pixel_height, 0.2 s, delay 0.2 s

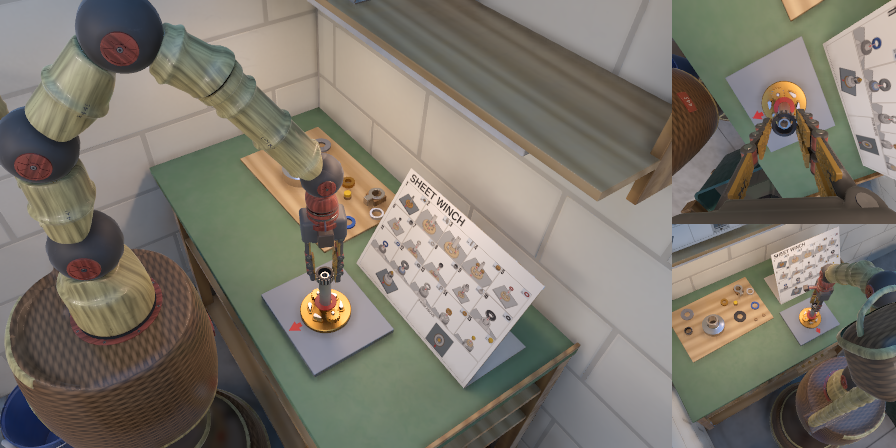R -26 932 751, 0 100 -1, 99 0 16, 39. Base. Camera 1104, 0 72 69, 100 0 0

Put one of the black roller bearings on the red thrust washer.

R324281132500500500491 B500500500
